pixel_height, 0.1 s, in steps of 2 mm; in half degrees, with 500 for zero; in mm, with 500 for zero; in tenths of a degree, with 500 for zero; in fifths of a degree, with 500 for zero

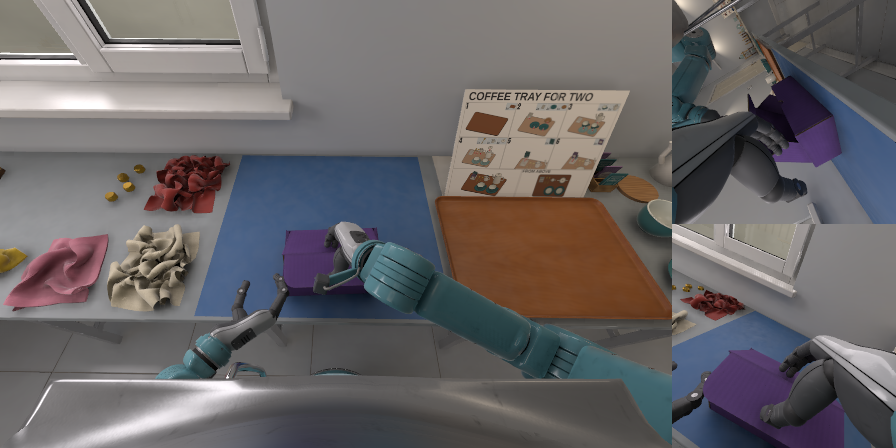R -10 484 240, -36 93 3, -2 -4 100, 56, tips 15 11 124, 21 82 126, 4 83 125. L -157 547 211, -6 23 97, -99 8 -8, 52, tips 15 -13 124, 20 -80 126, 4 -80 126. Base. Head 0 56. Camera 1427, 0 83 56, 100 0 0

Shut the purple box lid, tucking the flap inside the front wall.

R330258471500500500499t500500500i500500500m500499500 L248276444481501499508t500504500i500496500m500496500 B500500500
